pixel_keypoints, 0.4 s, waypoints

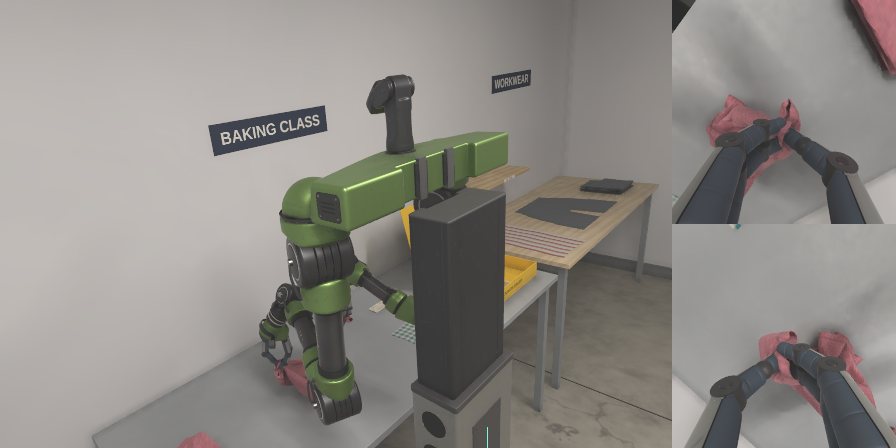R 31 326 1634, 11 94 32, 30 27 -91, 0, tips 0 -7 146, 12 1 147, -12 5 148. L -176 431 1396, 10 94 32, -99 8 8, 0, tips 0 7 145, 12 -6 147, -12 -5 147. Base. Camera 1040, -10 -94 -32

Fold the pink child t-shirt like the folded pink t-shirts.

R503576500505619501506622502t500524486i500481489m500478488 L432644497434693500440692500t500489495i500509496m500510495 B500500500
